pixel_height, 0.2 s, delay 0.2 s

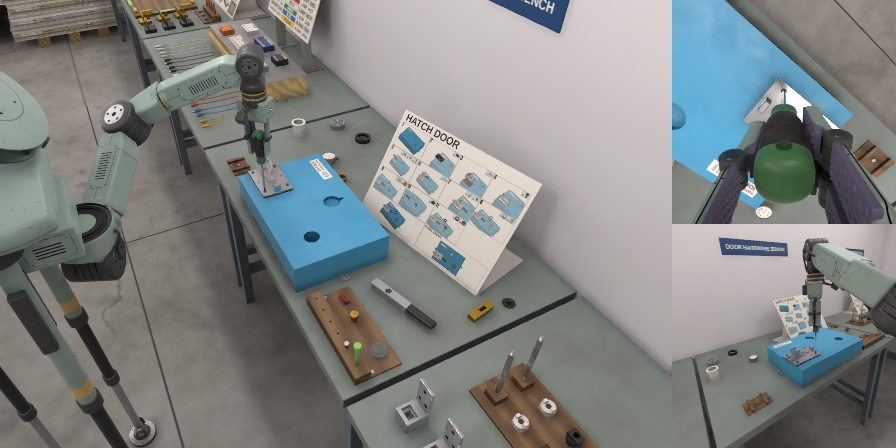R -210 787 1199, 0 100 0, -92 0 40, 30. Base. Camera 1042, 0 67 74, 100 0 0

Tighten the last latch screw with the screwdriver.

R260148248499538500471 B500500500
